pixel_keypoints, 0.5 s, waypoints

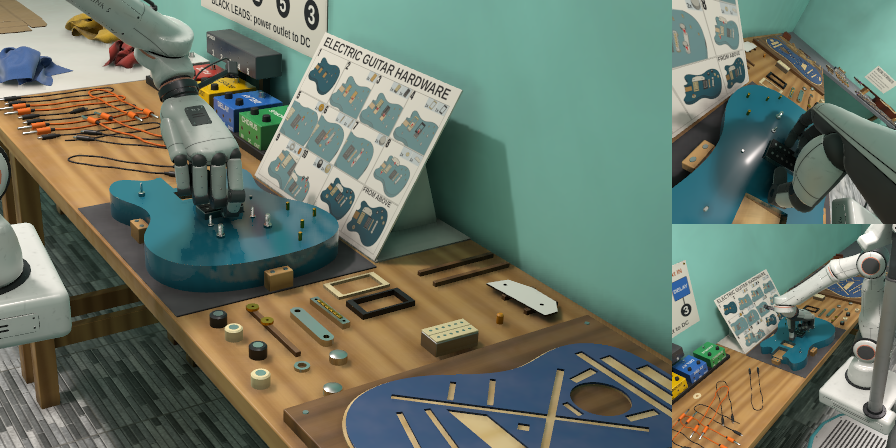R -193 -18 1694, 1 92 39, 50 33 -80, 24, tips 23 34 154, 24 98 156, 9 62 103, -14 59 89, -31 56 81. Base. Camera 1520, 2 -91 -41

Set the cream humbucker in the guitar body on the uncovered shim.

R378369498378468497387479499t500500500i499499500m500500502r500499504l502499503 B500500500
